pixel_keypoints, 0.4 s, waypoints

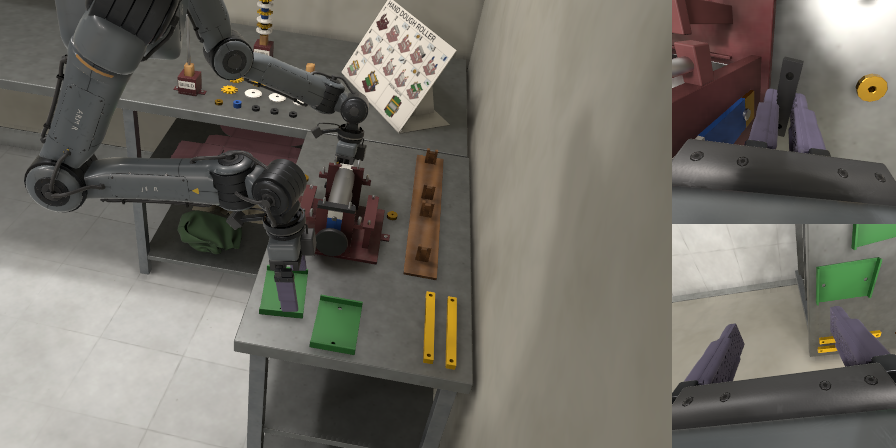R -74 105 1189, 7 79 61, 10 -62 78, 94. L 16 -107 1792, -15 90 42, 18 -39 90, 17. Base. Camera 1084, 10 -77 -62

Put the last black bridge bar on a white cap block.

L509369503503430499502434507 B500500500
